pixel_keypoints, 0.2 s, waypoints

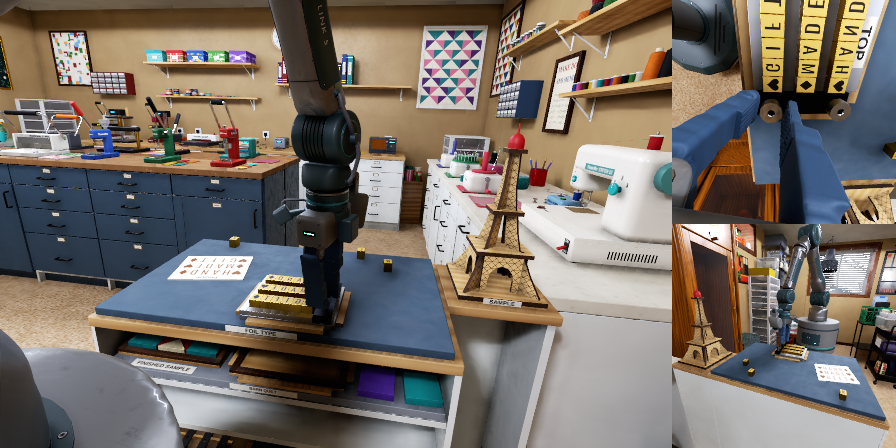R -13 110 568, 0 93 36, 40 -33 85, 29. Base. Camera 340, 3 -95 -30

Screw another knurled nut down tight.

R489497500488610498486586504 B500500500
